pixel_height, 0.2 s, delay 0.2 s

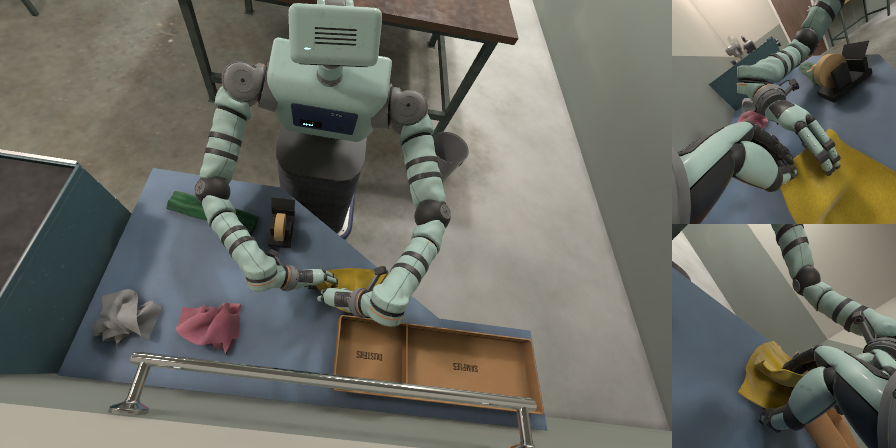R 61 851 218, 41 91 -9, 91 -40 11, 43, tips 11 11 104, 18 66 105, 3 66 105. L 79 802 177, -5 98 21, 100 6 -2, 0, tips 13 -35 103, 17 -47 104, 3 -47 104. Base. Camera 875, 10 90 43, 99 -11 0

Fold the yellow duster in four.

R326284023500500499499t501501500i500499500m500500500 L330295073t501494498i500504499m500501500
